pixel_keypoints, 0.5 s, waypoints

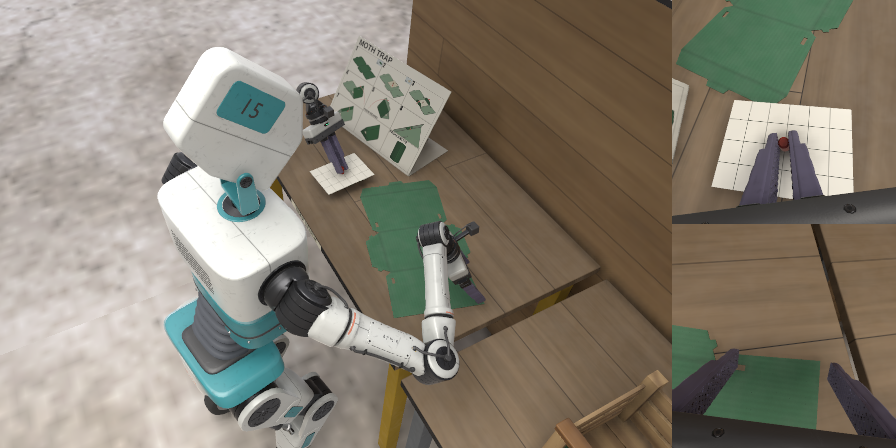R 367 151 1503, 52 48 71, 19 74 -64, 114. L 18 -179 1771, 40 84 37, -70 54 -46, 13. Base. Camera 1284, -1 -65 -76

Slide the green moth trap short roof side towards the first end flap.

R600545492603547492626588508 L506382477518437478523431475 B500500500
